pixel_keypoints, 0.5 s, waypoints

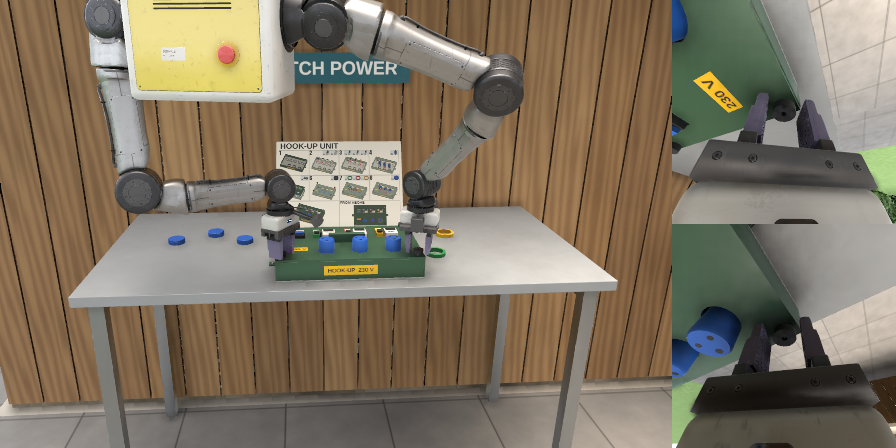R 215 61 1443, 0 94 33, 96 10 -28, 38. L -140 69 1416, 0 94 33, -52 28 -81, 38. Base. Camera 614, 0 -94 -33

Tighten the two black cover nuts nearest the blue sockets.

R583470501577534497585536504 L444474501443542512448538490 B500500500
